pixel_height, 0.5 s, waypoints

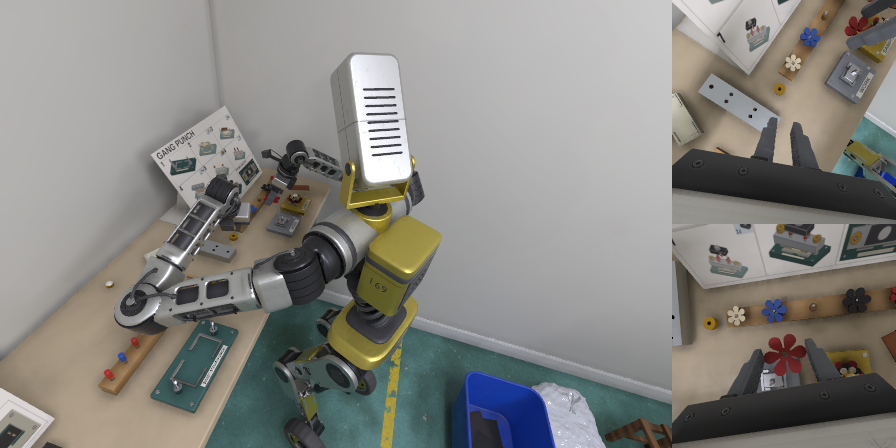R -137 694 912, -39 92 6, 15 0 99, 57. L -218 658 698, -5 91 42, 99 1 11, 20. Base. Camera 787, 9 65 75, 99 -13 0

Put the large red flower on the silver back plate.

R279204088500509499494 L232226129 B500500500
